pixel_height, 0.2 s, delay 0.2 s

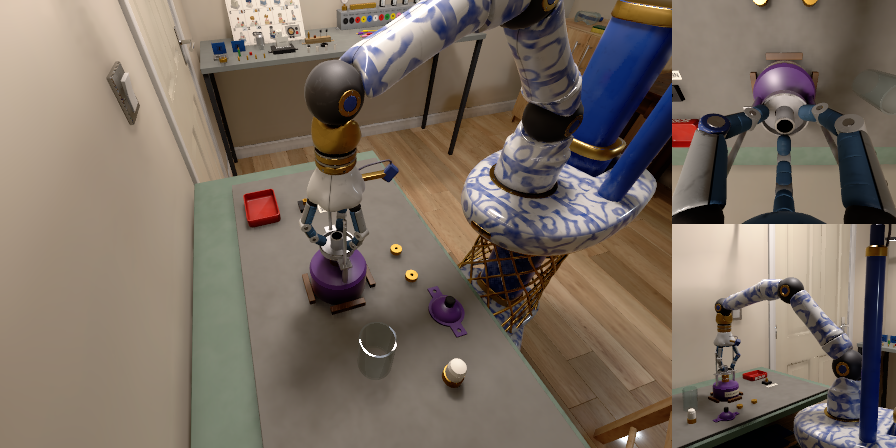R -7 414 395, -1 100 0, -23 -1 -97, 39, tips 0 -28 147, 24 14 147, -23 14 146. Base. Camera 567, -2 70 71, 100 2 0

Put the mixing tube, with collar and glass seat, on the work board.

R336235152500500500485t500509500i493496500m506496501 B500500500
